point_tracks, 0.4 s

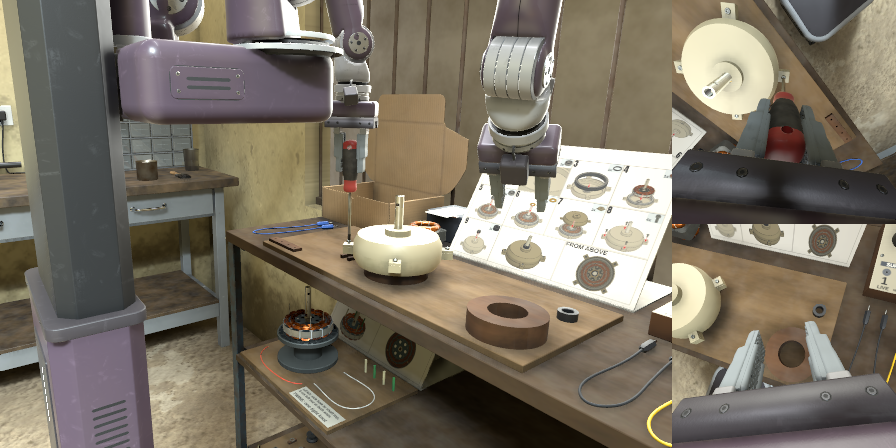R 266 -38 715, 30 61 74, 89 11 -45, 46. L 28 -114 971, -2 97 24, -97 -8 24, 31. Base. Camera 352, 1 -97 -24
0: (517.5, 135.5, 0.626)
1: (495.9, 194.9, 0.730)
2: (544.3, 198.8, 0.700)
10: (351.1, 101.4, 0.942)
11: (336.8, 164.0, 0.977)
12: (362.4, 165.3, 0.965)
base: (0.000, 0.000, 0.000)

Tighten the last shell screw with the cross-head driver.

0: (517.6, 135.6, 0.627)
1: (496.0, 195.0, 0.730)
2: (544.4, 198.8, 0.701)
10: (349.9, 102.8, 0.945)
11: (344.4, 164.4, 0.993)
12: (352.4, 167.2, 0.954)
